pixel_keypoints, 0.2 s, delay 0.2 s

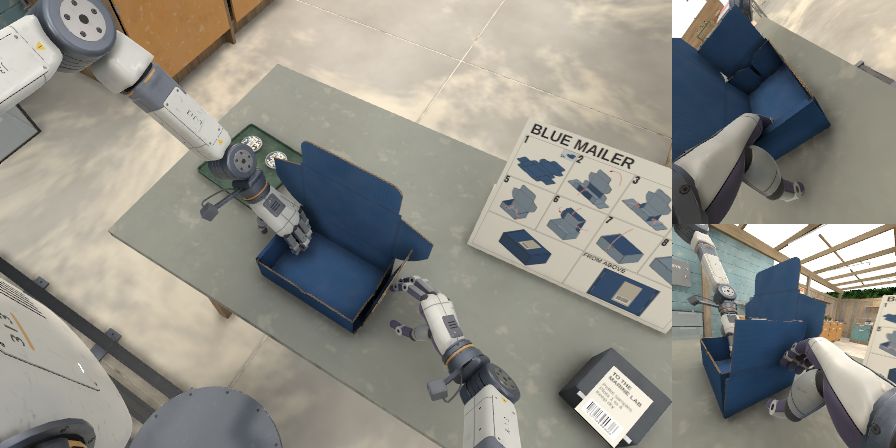R 117 159 845, -63 -4 78, 4 -100 -2, 54, tips 15 12 124, 21 81 125, 4 82 125, -12 82 122, -27 84 109. L -124 35 979, -3 47 88, -85 -48 22, 75, tips 15 -2 124, 21 -91 126, 4 -92 125, -12 -92 121, -28 -93 107. Base. Camera 1656, -1 -52 -86

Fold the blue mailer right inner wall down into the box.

R607630491558639498552581480t500500500i500501500m500499500r500500500l500500500 L439488508427510506458539510t501501500i500501500m500500501r500500500l500500500
